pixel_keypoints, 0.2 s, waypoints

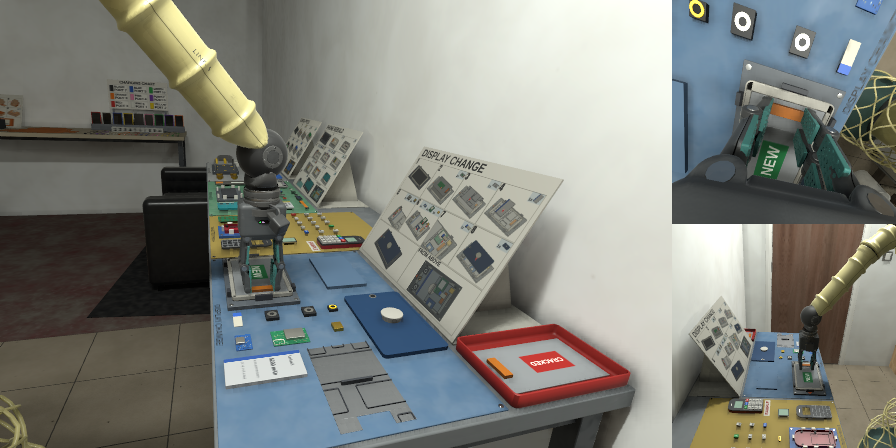R -140 101 757, -6 96 28, -95 3 -30, 39. Base. Camera 354, 5 -96 -29

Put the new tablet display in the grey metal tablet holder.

R425488501443577503406581499 B500500500
